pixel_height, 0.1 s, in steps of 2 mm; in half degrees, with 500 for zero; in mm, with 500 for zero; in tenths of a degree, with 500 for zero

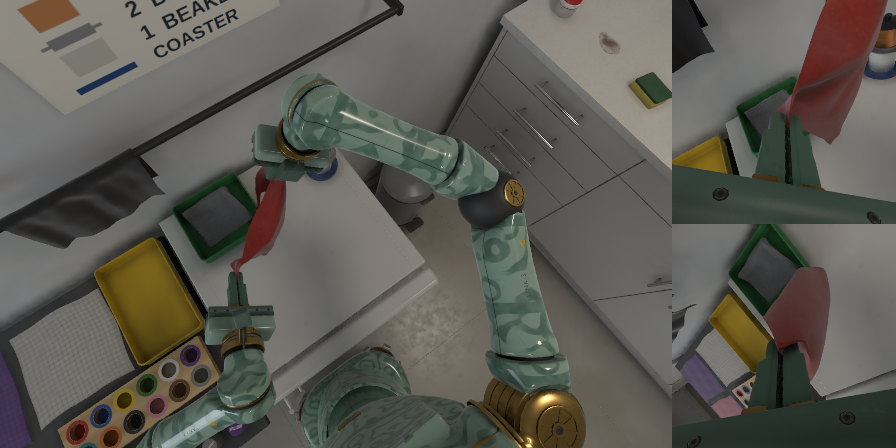R -107 569 278, -42 91 4, 91 41 8, 2. L -189 679 106, -27 41 87, 88 47 6, 2. Base. Camera 1795, 0 95 31, 100 0 0

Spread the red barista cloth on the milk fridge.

R274173609500495505499 L228279560493504509502 B500500500
